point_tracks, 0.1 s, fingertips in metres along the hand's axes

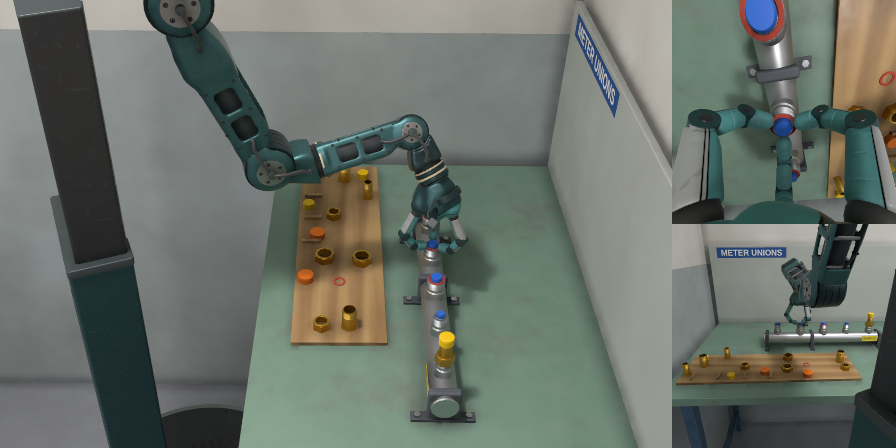R 188 44 1684, 0 80 60, -77 -38 51, 26, tips 0 -22 136, 18 10 136, -18 10 136. Base. Camera 1960, 0 -80 -60
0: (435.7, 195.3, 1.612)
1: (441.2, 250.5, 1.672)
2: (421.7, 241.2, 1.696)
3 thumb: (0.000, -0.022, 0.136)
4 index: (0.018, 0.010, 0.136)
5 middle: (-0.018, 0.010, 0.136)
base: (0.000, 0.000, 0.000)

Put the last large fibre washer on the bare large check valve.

0: (435.7, 195.8, 1.613)
1: (438.0, 249.5, 1.677)
2: (424.8, 243.2, 1.693)
3 thumb: (0.000, -0.020, 0.135)
4 index: (0.013, 0.008, 0.134)
5 middle: (-0.014, 0.007, 0.134)
